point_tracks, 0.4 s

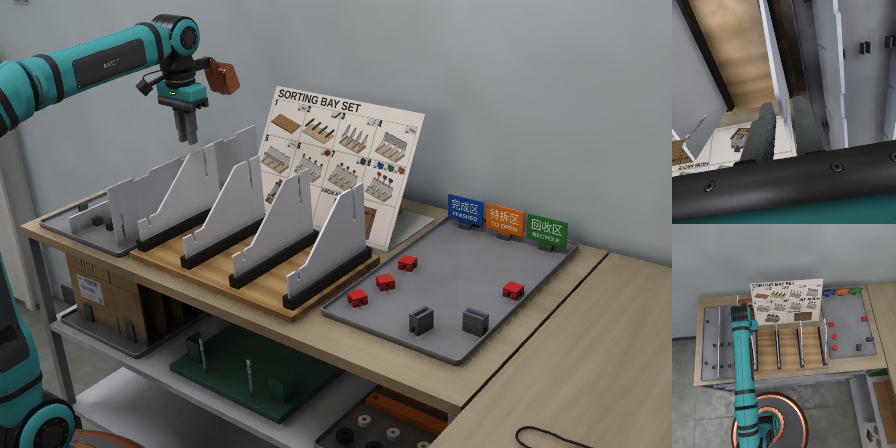R -325 -190 1801, 5 90 44, -78 -24 58, 19. Base. Camera 827, -5 -90 -44
0: (179.6, 83.2, 1.748)
1: (193.0, 137.9, 1.790)
2: (181.0, 134.7, 1.812)
base: (0.000, 0.000, 0.000)

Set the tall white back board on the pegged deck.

0: (176.6, 83.4, 1.825)
1: (190.1, 136.0, 1.866)
2: (177.4, 132.8, 1.890)
